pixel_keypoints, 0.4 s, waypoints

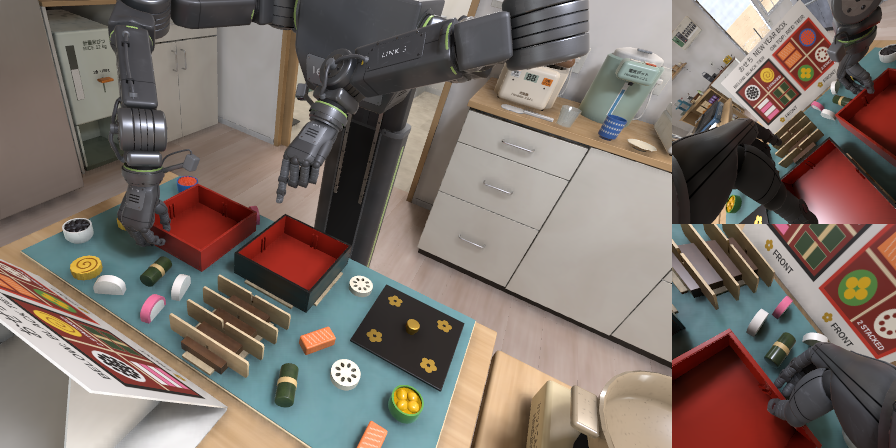R -329 19 737, 2 50 87, -31 83 -47, 13, tips 13 26 104, 17 52 106, 3 50 105, -11 45 102, -23 46 92. L -70 -65 683, -17 79 59, 48 -46 75, 60, tips 13 11 103, 13 -88 104, 5 -37 62, -9 -34 56, -18 -33 51. Base. Camera 1281, 17 -79 -59

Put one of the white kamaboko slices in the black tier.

R298463499333499504320529496t500494501i500508499m500508500r500514500l500514500 L467347500471431498446456503t500500500i500499500m500500500r500501501l501500500 B500500500
